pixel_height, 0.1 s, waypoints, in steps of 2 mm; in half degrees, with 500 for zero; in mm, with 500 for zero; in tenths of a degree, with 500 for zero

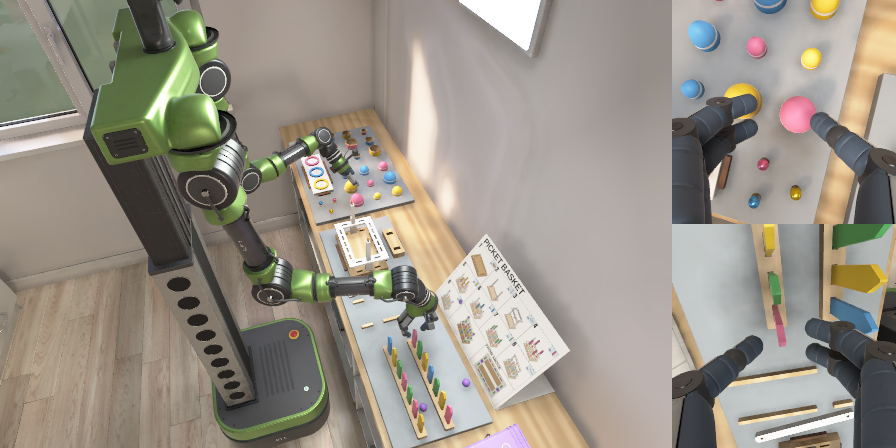R 160 1181 705, -11 99 -7, -96 -12 -25, 35, tips 0 -26 145, 12 26 146, -12 25 147. L -8 1166 1395, 39 87 29, 40 12 -91, 43, tips 0 31 145, 12 -30 146, -12 -29 146. Base. Camera 2070, -5 71 70, 100 7 0

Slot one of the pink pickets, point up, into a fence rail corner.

R414331434500500500489t500506500i500495500m500494500 L352178452500500500501t500500500i500500500m500500500 B499500500
